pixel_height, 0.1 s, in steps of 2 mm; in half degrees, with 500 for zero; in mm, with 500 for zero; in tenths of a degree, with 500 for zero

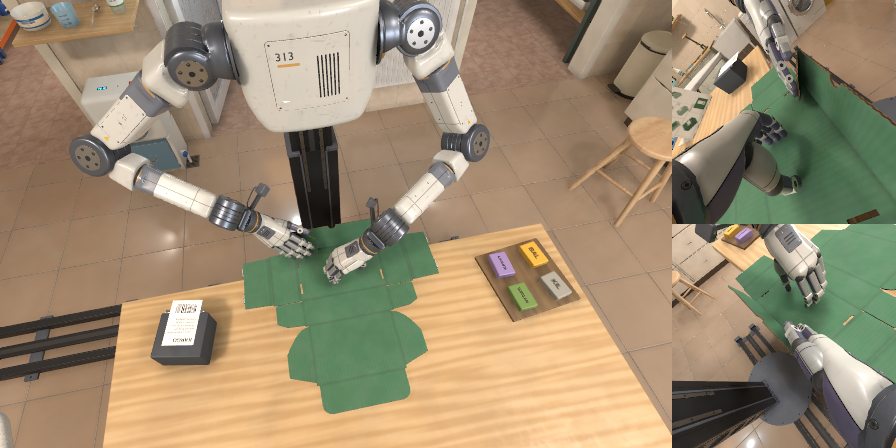R -168 899 623, 23 66 72, 66 43 -61, 30, tips 55 104 74, 27 145 95, 4 154 102, -17 145 97, -39 122 87. L -5 946 495, 0 100 -1, 98 0 19, 64, tips 14 -6 124, 21 -85 125, 4 -85 124, -12 -86 122, -27 -89 109. Base. Camera 1762, -3 82 56, 100 4 0

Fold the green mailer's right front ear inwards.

R284229432500500500499t500500500i499498502l499501498 L346268404501500500498t501497500i500499500m500500500r500500500l500500500 B500500500
